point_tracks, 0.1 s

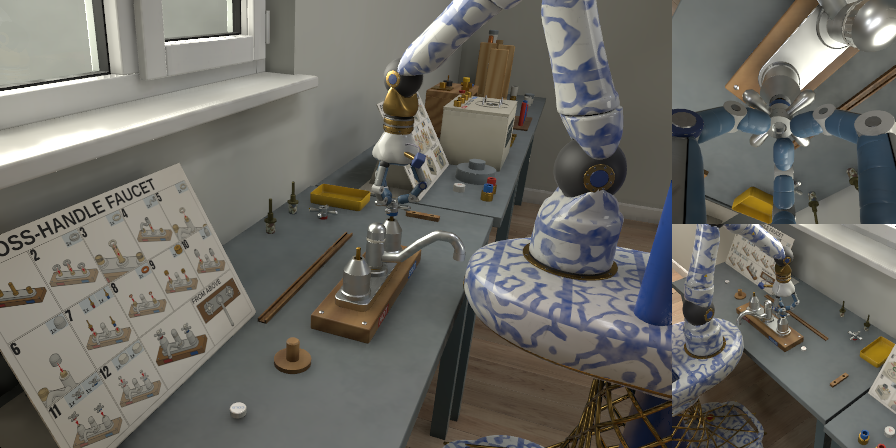R 113 -45 1164, -5 92 38, -99 -10 10, 18, tips 0 -21 132, 13 7 132, -13 7 132. Base. Camera 556, 5 -92 -38
0: (395.5, 144.5, 1.118)
1: (399.1, 202.1, 1.162)
2: (380.9, 200.4, 1.166)
3: (0.000, -0.021, 0.132)
4: (0.013, 0.007, 0.132)
5: (-0.013, 0.007, 0.132)
base: (0.000, 0.000, 0.000)

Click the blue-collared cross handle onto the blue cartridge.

0: (395.2, 148.5, 1.121)
1: (395.1, 205.5, 1.166)
2: (384.1, 204.4, 1.168)
3: (0.000, -0.012, 0.126)
4: (0.000, 0.000, 0.122)
5: (0.000, 0.000, 0.122)
